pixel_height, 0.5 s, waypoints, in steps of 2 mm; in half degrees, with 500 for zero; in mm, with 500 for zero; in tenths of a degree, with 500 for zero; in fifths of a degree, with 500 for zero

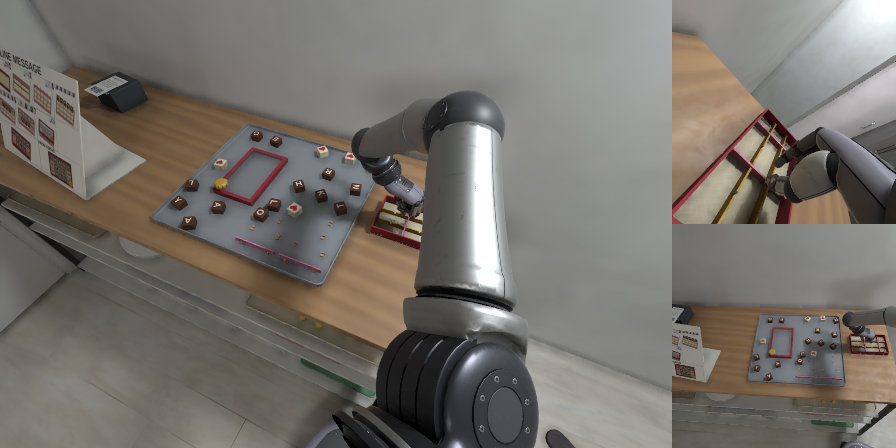R 172 576 487, 9 99 -5, 87 -10 -49, 4, tips 12 27 104, 13 52 105, 6 35 59, -8 33 52. Base. Head -46 52. Camera 1426, 0 78 62, 100 0 0

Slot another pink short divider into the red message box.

R369223432500432500501t500499500i500500500m500500503r500501503 B500500500
